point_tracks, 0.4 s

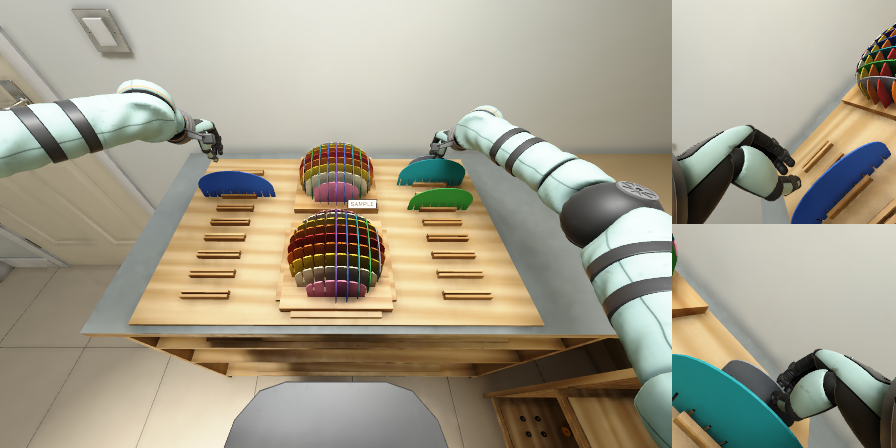R 293 -195 725, 0 53 85, 0 -85 53, 0, tips 15 37 102, 19 47 104, 4 47 103. L -291 -169 595, 0 53 85, 0 85 -53, 11, tips 12 -28 104, 18 -51 105, 4 -51 105. Base. Head 0 45. Camera 1370, 0 -62 -78
0: (450.0, 121.6, 0.623)
1: (434.7, 159.6, 0.720)
2: (433.2, 154.8, 0.731)
3: (0.015, 0.037, 0.102)
4: (0.019, 0.047, 0.104)
5: (0.004, 0.047, 0.103)
10: (190.6, 107.6, 0.493)
11: (213.5, 157.9, 0.587)
12: (216.8, 149.0, 0.603)
13: (0.012, -0.028, 0.104)
14: (0.018, -0.051, 0.105)
15: (0.004, -0.051, 0.105)
base: (0.000, 0.000, 0.000)
head: (0.001, 0.777)

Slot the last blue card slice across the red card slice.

0: (453.3, 113.1, 0.606)
1: (437.1, 153.2, 0.703)
2: (435.6, 148.4, 0.713)
3: (0.017, 0.051, 0.094)
4: (0.017, 0.039, 0.100)
5: (0.004, 0.039, 0.099)
head: (-0.001, 0.776)
